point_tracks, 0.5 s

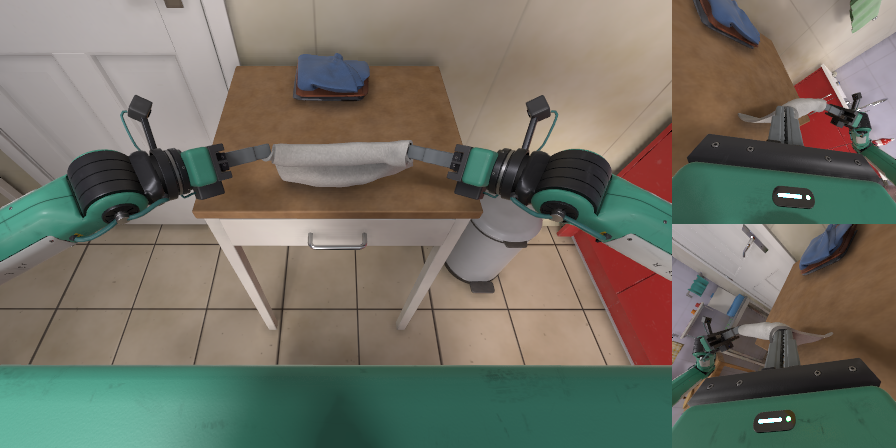R 130 -113 523, -78 -32 54, 59 -10 80, 3. L -118 -113 518, 78 -33 53, 58 10 -81, 2. Base. Head 0 56. Camera 1289, 0 -56 -83
0: (495.0, 169.5, 0.458)
1: (413.7, 151.5, 0.514)
2: (419.3, 152.5, 0.532)
10: (181.9, 169.5, 0.454)
11: (263.1, 150.5, 0.509)
12: (257.5, 151.6, 0.526)
base: (0.000, 0.000, 0.000)
head: (0.001, 0.977)

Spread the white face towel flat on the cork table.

0: (502.5, 173.8, 0.435)
1: (416.9, 156.7, 0.495)
2: (423.1, 153.4, 0.508)
10: (173.9, 172.9, 0.431)
11: (259.9, 155.5, 0.489)
12: (253.7, 152.3, 0.502)
head: (0.001, 0.976)
